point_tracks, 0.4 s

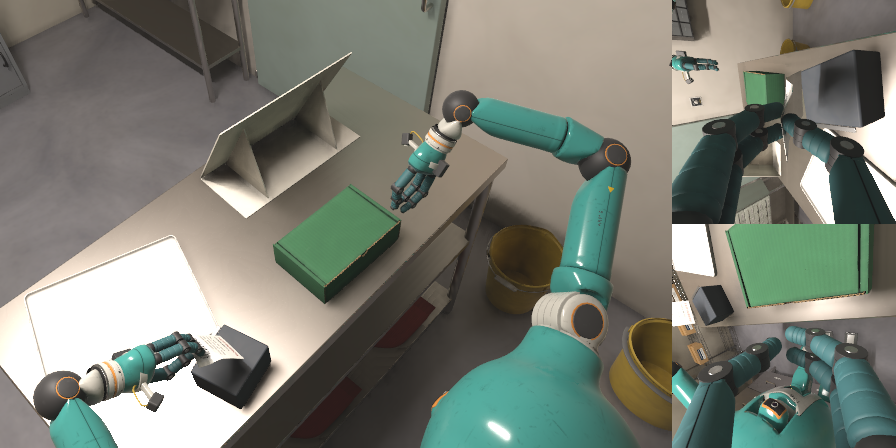R 136 -45 1240, -46 77 44, 66 -3 75, 3, tips 0 -11 145, 12 10 146, -12 9 146. L -256 228 1038, 65 -11 75, -41 79 47, 0, tips 0 6 145, 12 -8 146, -12 -5 146. Base. Camera 1158, 0 -61 -79
0: (428.7, 155.9, 1.187)
1: (395.4, 202.1, 1.231)
2: (401.7, 202.0, 1.248)
3: (0.000, -0.011, 0.145)
4: (0.012, 0.010, 0.146)
5: (-0.012, 0.009, 0.146)
10: (129.9, 371.1, 0.947)
11: (189.7, 354.5, 1.042)
12: (193.0, 346.9, 1.033)
13: (0.000, 0.006, 0.145)
14: (0.012, -0.008, 0.146)
15: (-0.012, -0.005, 0.146)
base: (0.000, 0.000, 0.000)

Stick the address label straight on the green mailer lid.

0: (419.6, 147.4, 1.209)
1: (387.0, 192.8, 1.254)
2: (393.3, 192.9, 1.271)
3: (0.000, -0.012, 0.146)
5: (-0.012, 0.010, 0.146)
10: (194.6, 339.0, 0.983)
11: (231.8, 314.5, 1.092)
12: (233.7, 305.6, 1.085)
13: (0.000, -0.002, 0.141)
14: (0.012, 0.002, 0.142)
15: (-0.012, 0.006, 0.141)
